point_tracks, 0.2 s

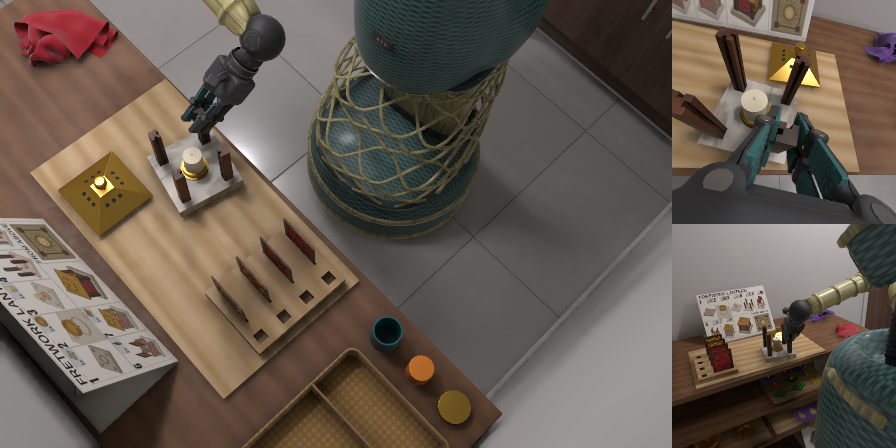R -280 -213 1569, -61 60 51, -53 -79 30, 19. Camera 1506, 6 -38 -92
0: (229.7, 78.0, 1.508)
1: (202.4, 126.2, 1.564)
2: (193.2, 111.8, 1.575)

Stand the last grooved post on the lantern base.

0: (229.6, 78.3, 1.508)
1: (205.1, 130.9, 1.560)
2: (190.5, 107.9, 1.579)
